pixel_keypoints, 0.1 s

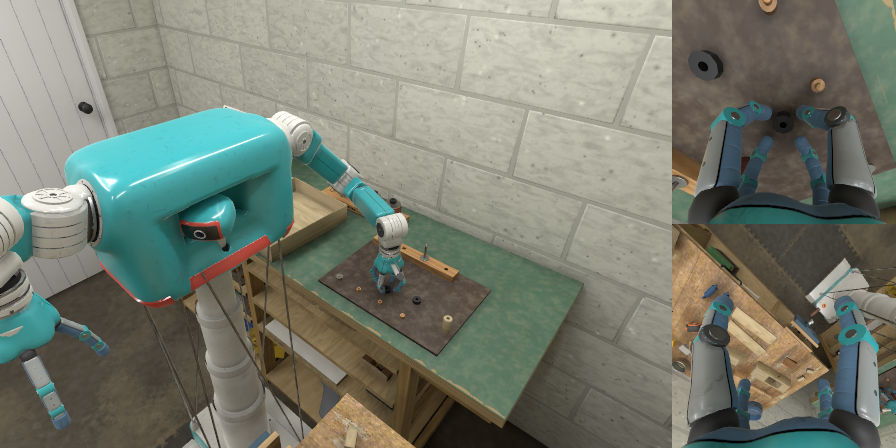R -365 194 506, -4 86 51, 68 -35 64, 126, tips 0 -73 123, 72 0 123, 0 72 123, -72 0 123. L 154 184 1237, 1 82 57, -54 49 -69, 40, tips 0 27 123, 27 0 123, 0 -27 123, -27 0 123. Base. Camera 901, -1 -82 -58

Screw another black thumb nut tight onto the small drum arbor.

R170624500 L552548506544603503555584508t500500500i500500500m500500500r500500499 B500500500
